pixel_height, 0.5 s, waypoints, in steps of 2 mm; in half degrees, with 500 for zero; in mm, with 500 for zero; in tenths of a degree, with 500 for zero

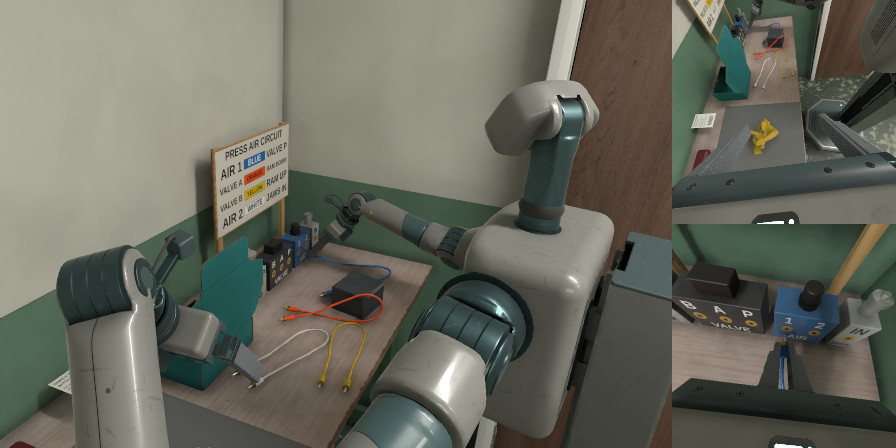R -39 788 1612, -57 79 24, 38 0 92, 12. L -150 463 605, 20 77 61, 95 0 -31, 128. Base. Camera 1649, 2 39 92, 100 -5 0

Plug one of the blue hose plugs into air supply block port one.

R308250431500500500488 L208358593501500500500 B500500500
